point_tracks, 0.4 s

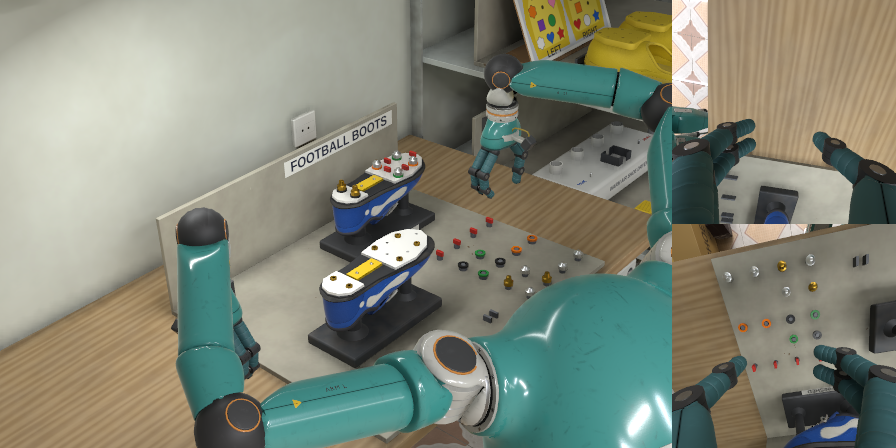R 324 -77 1877, 5 86 50, -77 36 -52, 71, tips 0 -50 145, 12 39 141, -12 39 141. L -172 214 1441, 6 86 51, -81 -25 52, 62, tips 0 40 145, 12 -39 146, -12 -39 147. Base. Camera 1076, -5 -86 -50
0: (500.6, 128.6, 1.817)
1: (514.1, 176.3, 1.901)
2: (482.6, 191.8, 1.853)
3: (0.000, -0.050, 0.145)
4: (0.012, 0.039, 0.141)
5: (-0.012, 0.039, 0.141)
10: (211.6, 299.0, 1.380)
11: (201.4, 354.8, 1.462)
12: (242.2, 372.7, 1.419)
13: (0.000, 0.040, 0.145)
14: (0.012, -0.039, 0.146)
15: (-0.012, -0.039, 0.147)
base: (0.000, 0.000, 0.000)

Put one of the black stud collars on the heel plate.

0: (488.5, 146.9, 1.823)
1: (496.5, 195.8, 1.901)
2: (477.4, 207.1, 1.866)
3: (0.000, -0.034, 0.132)
4: (0.012, 0.023, 0.130)
5: (-0.012, 0.023, 0.130)
10: (211.6, 299.0, 1.380)
11: (201.3, 354.7, 1.462)
12: (242.3, 372.8, 1.419)
13: (0.000, 0.041, 0.145)
